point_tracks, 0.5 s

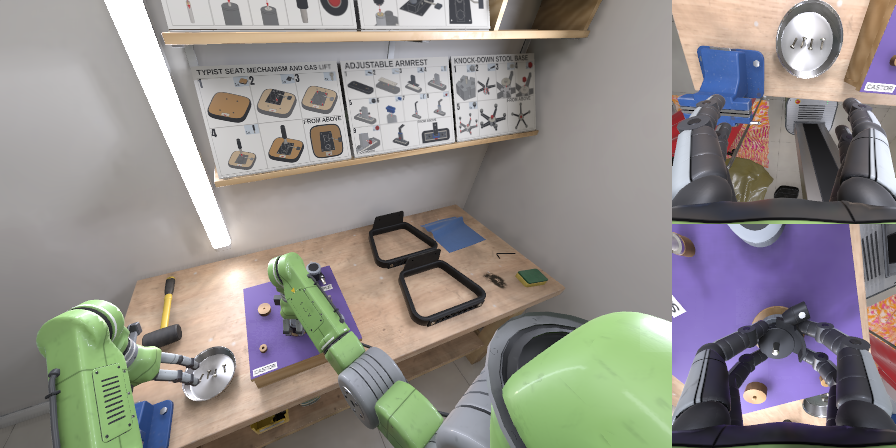R -122 310 770, 0 77 63, -3 63 -77, 32, tips 19 -24 146, 18 24 145, -18 25 146, -18 -27 146. L -396 364 542, 0 78 63, 92 -25 31, 126, tips 18 74 147, 18 -74 147, -18 -74 147, -18 74 147. Base. Camera 850, 0 -78 -63
0: (292.0, 299.5, 0.694)
1: (297.6, 313.8, 0.790)
2: (295.0, 329.4, 0.750)
3: (0.019, -0.024, 0.146)
4: (0.018, 0.024, 0.145)
5: (-0.018, 0.025, 0.146)
6: (-0.018, -0.027, 0.146)
10: (127.6, 364.6, 0.466)
11: (192.6, 372.5, 0.565)
12: (117.2, 402.6, 0.519)
13: (0.018, 0.074, 0.147)
14: (0.018, -0.074, 0.147)
15: (-0.018, -0.074, 0.147)
16: (-0.018, 0.074, 0.147)
base: (0.000, 0.000, 0.000)

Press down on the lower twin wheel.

0: (292.0, 299.5, 0.695)
1: (297.7, 313.3, 0.792)
2: (294.9, 330.1, 0.749)
3: (0.019, -0.027, 0.146)
4: (0.018, 0.026, 0.146)
5: (-0.018, 0.028, 0.146)
6: (-0.018, -0.030, 0.146)
10: (127.7, 364.5, 0.467)
11: (192.7, 372.3, 0.565)
12: (117.3, 402.4, 0.520)
